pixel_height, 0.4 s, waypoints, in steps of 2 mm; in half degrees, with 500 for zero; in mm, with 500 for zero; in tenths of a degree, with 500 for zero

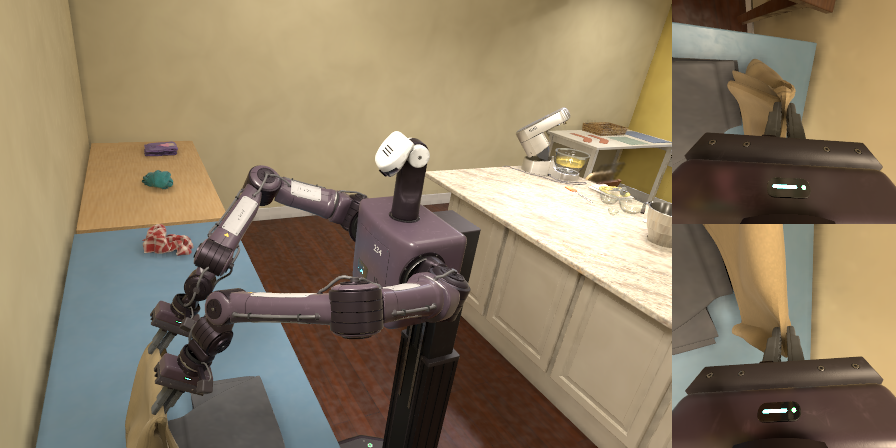R -386 813 926, -52 83 -21, -77 -56 -31, 8. L -313 814 743, -51 83 -21, -77 -56 -31, 7. Base. Camera 1846, 3 42 91, 100 -8 0

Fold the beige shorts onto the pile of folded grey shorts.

R168352507500500502497 L174410506499500503499 B500500500
